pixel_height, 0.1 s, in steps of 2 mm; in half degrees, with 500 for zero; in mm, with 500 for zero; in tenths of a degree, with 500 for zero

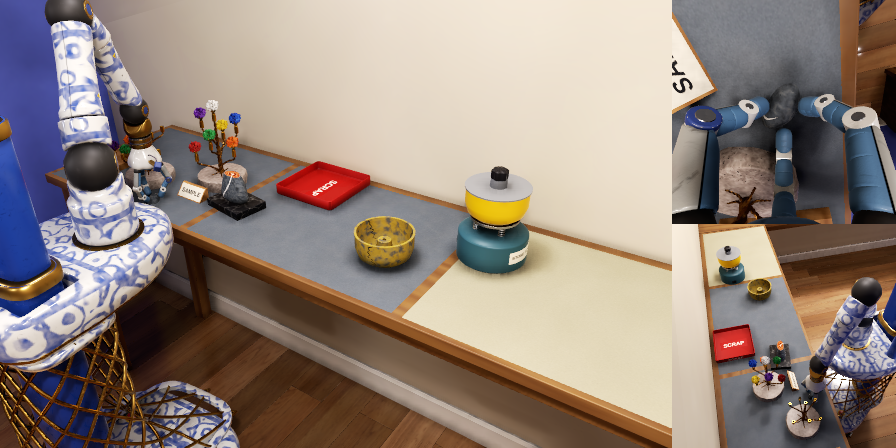R -553 762 1531, 0 100 0, -99 0 -16, 33, tips 0 -25 146, 21 12 146, -21 12 146. Base. Camera 1631, -2 50 87, 100 3 0

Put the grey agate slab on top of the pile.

R151194433500500500499t500500501i500500501m500500501 B500500500
